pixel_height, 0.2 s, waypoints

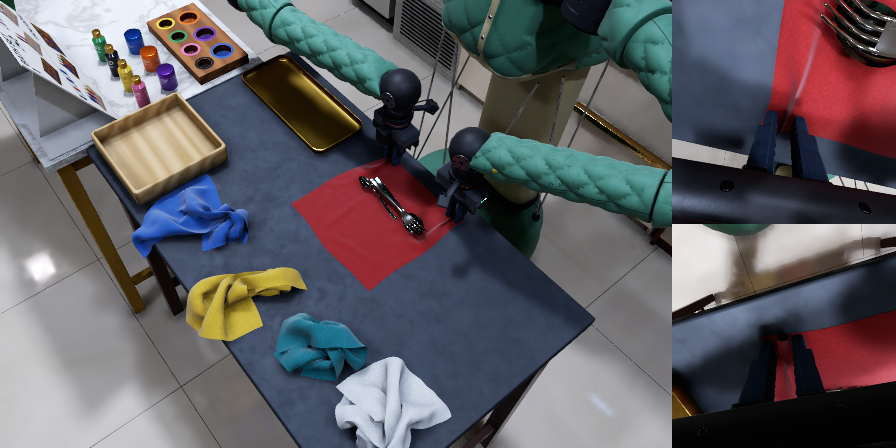R 135 1091 979, 0 100 0, 56 0 -83, 17. L 263 1091 811, 0 100 0, -66 0 75, 15. Base. Camera 1104, 0 81 58, 100 0 0

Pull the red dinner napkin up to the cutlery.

R392157011500500500492 L453213012500500500494
